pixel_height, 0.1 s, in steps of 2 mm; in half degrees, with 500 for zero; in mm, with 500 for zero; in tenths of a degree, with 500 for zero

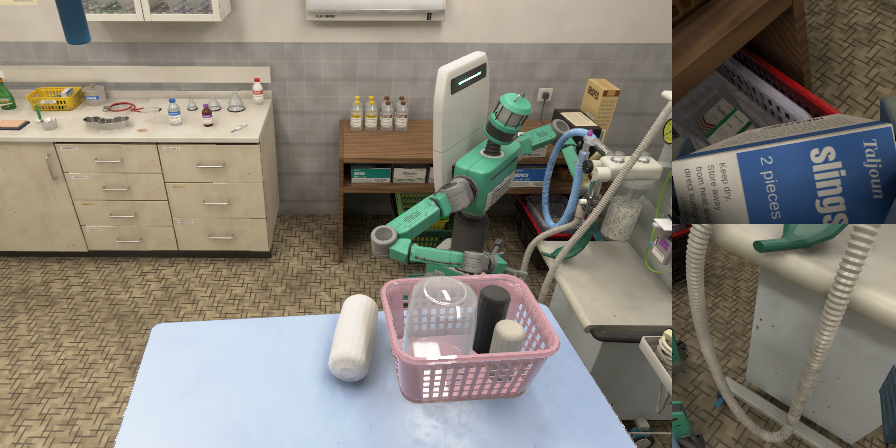R 682 1182 1550, 86 34 38, 40 0 -92, 116. L 1324 1310 2322, 54 55 64, 77 -1 -64, 107. Base. Camera 1908, 0 54 84, 100 0 0

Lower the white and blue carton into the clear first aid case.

R513264363500500500500 L582196289498482502495 B500500500
